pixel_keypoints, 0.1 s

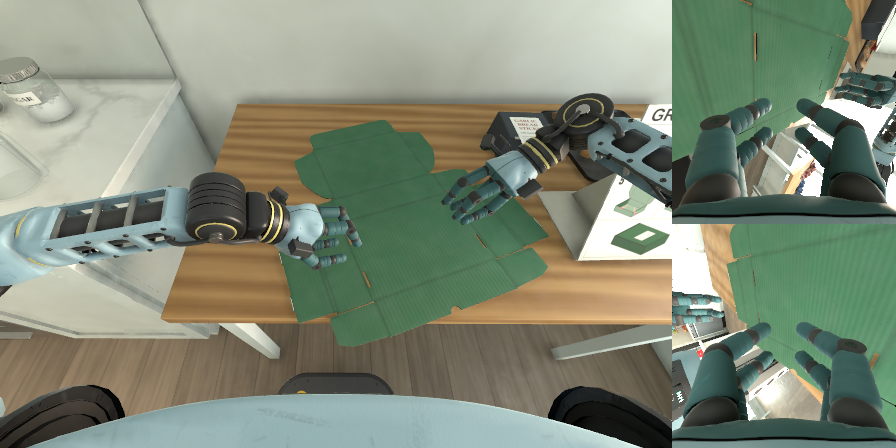R 238 -29 520, -67 58 46, 67 20 72, 25, tips 19 -21 131, 19 20 131, -19 21 131, -19 -20 131. L 13 32 473, 71 23 66, 60 -68 -42, 25, tips 19 21 131, 19 -21 131, -19 -21 131, -19 21 131. Base. Head 0 56. Camera 516, 0 -56 -83

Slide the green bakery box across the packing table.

R681414500616471496624481504t500500500i500500500m500500500r500500500 L452502505512513518498531515t500500501i500500501m500500501r500500501 B500500500
